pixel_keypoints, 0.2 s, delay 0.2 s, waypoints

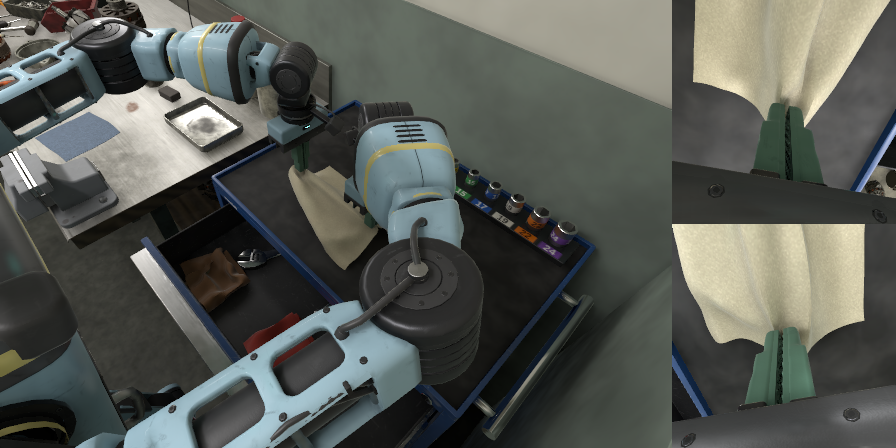R 67 -9 714, -2 63 78, 73 -53 44, 2. L -72 -126 804, -1 63 78, -73 52 -43, 2. Base. Camera 761, 1 -63 -78

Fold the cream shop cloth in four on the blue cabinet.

R541388429531471440537465437 L458301444457385447463381445 B500500500
